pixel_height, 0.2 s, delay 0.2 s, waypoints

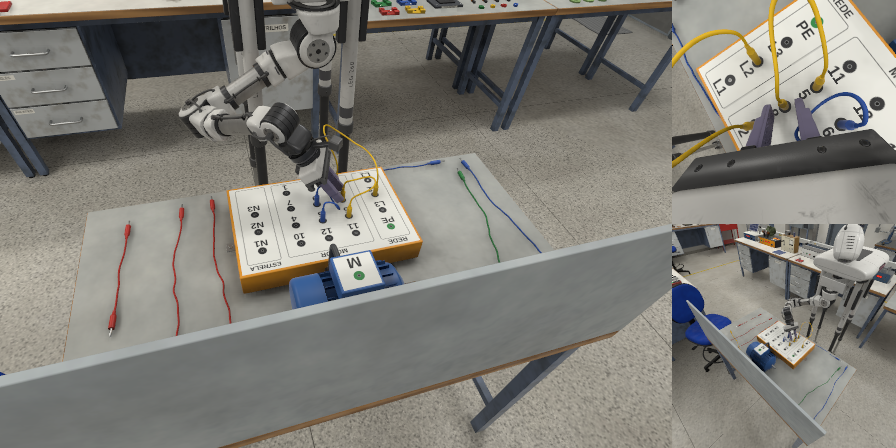R 38 659 700, 59 81 -5, -7 0 -100, 30. Base. Camera 746, 4 74 67, 100 -5 0

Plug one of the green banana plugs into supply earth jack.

R330163167499500500500 B500500500
